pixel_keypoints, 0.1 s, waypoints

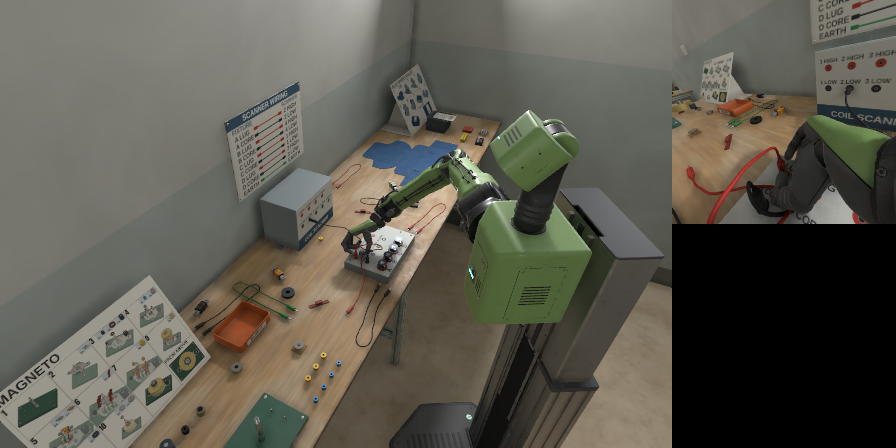R 69 113 1519, -14 99 -10, -98 -13 12, 11, tips 17 28 107, 18 66 108, 6 44 74, -10 40 66. Base. Camera 1059, -1 -79 -61

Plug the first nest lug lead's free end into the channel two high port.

R524483504525534504513531505t500499500i500501500m500500500r500500500 B500500500
